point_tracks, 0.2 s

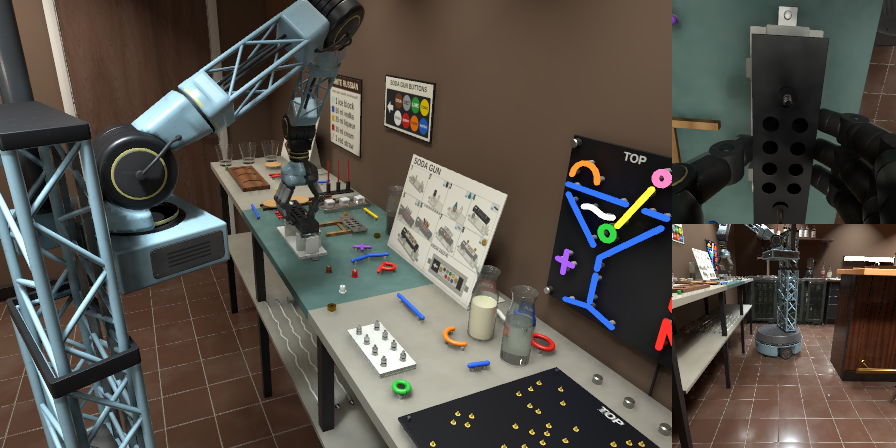R -114 -33 1551, -1 92 39, -92 14 -36, 48, tips 0 -37 175, 30 34 178, 0 34 178, -30 34 178. Base. Camera 1554, 0 -93 -37
0: (298.6, 176.4, 1.505)
1: (309.3, 211.3, 1.563)
2: (289.1, 214.1, 1.539)
3: (0.000, -0.037, 0.175)
4: (0.030, 0.034, 0.178)
5: (0.000, 0.034, 0.178)
6: (-0.030, 0.034, 0.178)
base: (0.000, 0.000, 0.000)

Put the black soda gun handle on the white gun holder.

0: (298.6, 176.9, 1.504)
1: (307.1, 212.0, 1.560)
2: (291.3, 214.2, 1.541)
3: (0.000, -0.006, 0.165)
4: (0.030, 0.017, 0.174)
5: (0.000, 0.017, 0.174)
6: (-0.030, 0.017, 0.174)
